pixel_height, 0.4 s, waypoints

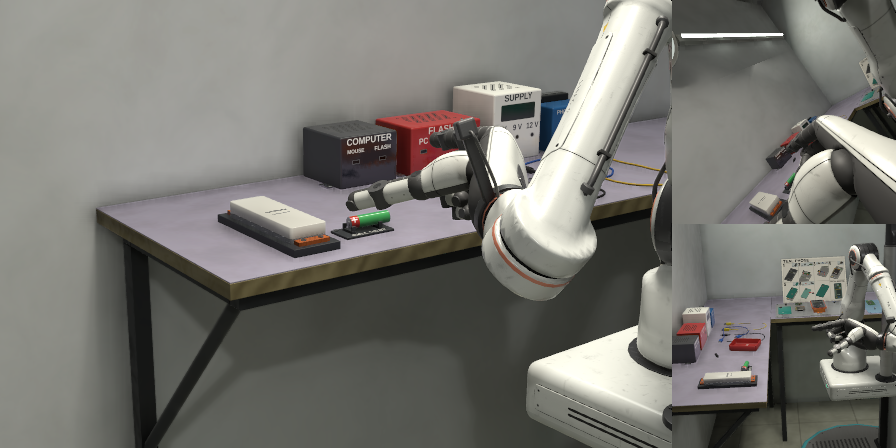R 79 294 1250, -71 19 68, 63 -27 73, 97, tips 21 -16 175, 22 143 178, 8 62 107, -14 57 95, -30 54 89. Camera 471, 0 28 96, 100 0 0

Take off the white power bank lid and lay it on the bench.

R385167166480509491476t500519501i499484500m500501498r499500500l500501497
